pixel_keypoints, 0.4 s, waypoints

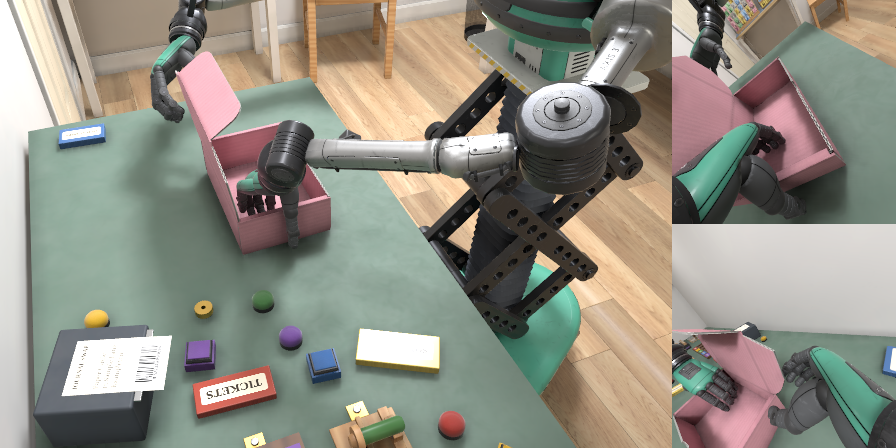R -252 -211 1062, 51 85 -12, -79 41 -45, 44, tips 15 17 124, 21 76 125, 4 77 125, -13 76 121, -27 78 109. L -91 -1 978, 3 78 62, 49 53 -69, 84, tips 15 3 124, 21 -96 125, 4 -96 125, -13 -97 122, -27 -97 106. Base. Camera 1482, 0 -74 -68

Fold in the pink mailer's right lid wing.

R363235505405312492368328500t500500500m500500500r500500500l500500500 L435415516460535507432484515t500500500i500500500m498484501r500500500l500500500 B500500500
